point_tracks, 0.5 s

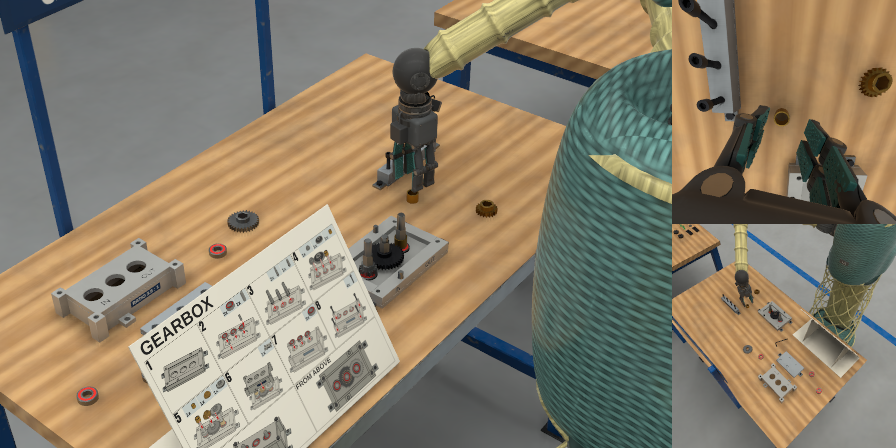R 155 -101 2073, 2 80 59, 59 47 -66, 48. Base. Camera 1242, -2 -80 -60
0: (413.5, 121.3, 2.002)
1: (401.5, 165.4, 2.096)
2: (423.3, 180.3, 2.051)
base: (0.000, 0.000, 0.000)

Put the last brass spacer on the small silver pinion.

0: (414.0, 121.2, 2.008)
1: (401.9, 165.0, 2.102)
2: (423.7, 179.9, 2.058)
